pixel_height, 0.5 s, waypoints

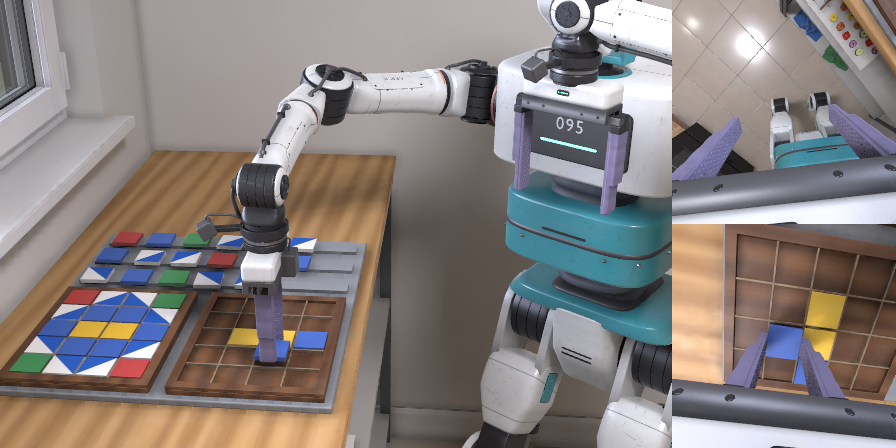R -113 735 1194, 0 100 0, 12 0 99, 47. L 314 504 1213, 0 100 0, -73 0 68, 128. Base. Camera 787, -1 41 91, 100 2 0

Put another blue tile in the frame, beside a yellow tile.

R270347043500500500510 L563191283 B500500500
